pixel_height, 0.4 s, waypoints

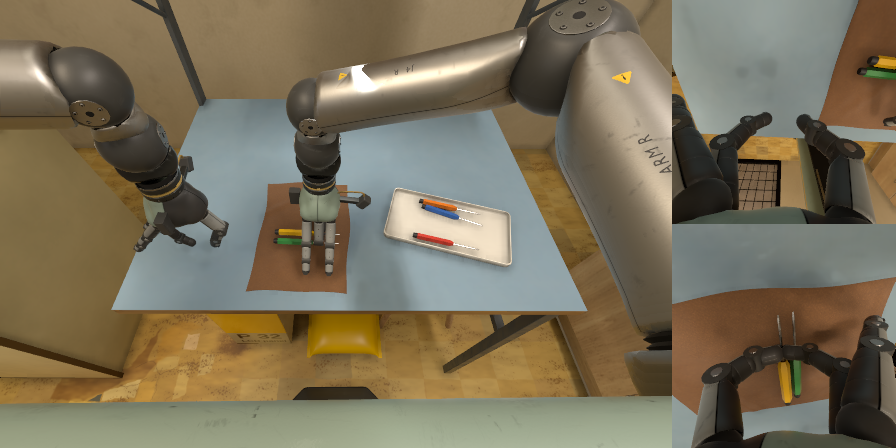R -31 560 359, -1 99 -11, -6 -11 -99, 0, tips 0 -10 128, 23 91 139, 0 5 130, -23 91 139. L -252 486 300, 0 100 0, 100 0 -1, 28, tips 0 24 145, 23 -103 129, 0 -22 147, -23 -103 129. Base. Camera 576, 0 82 57, 100 0 0

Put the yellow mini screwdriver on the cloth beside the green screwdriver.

R320236010500500500500t500502499i500500500m500495497r500500500 L200239090500500500501t500500500i500500500m500500499r500500500 B500500500
